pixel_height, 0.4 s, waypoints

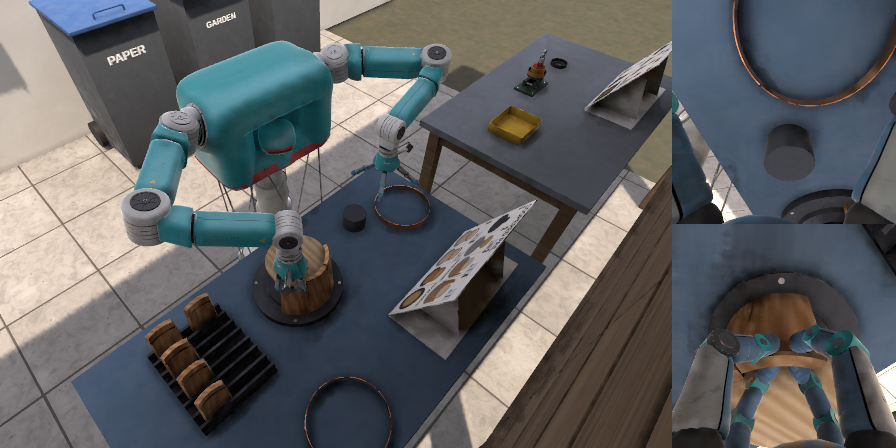R -104 913 574, -2 100 -2, -69 0 72, 14, tips 0 -14 121, 15 0 121, 0 14 121, -14 0 120. L 166 942 987, 1 100 -1, 98 -1 -22, 126, tips 0 105 99, 104 0 100, 0 -104 100, -104 0 100. Base. Camera 1067, 1 76 65, 100 -1 0

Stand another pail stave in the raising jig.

R292282153497500500486t500517489i471500478m503474482r524500483 Lt500500500i501500499m500498498r498500498 B500500500
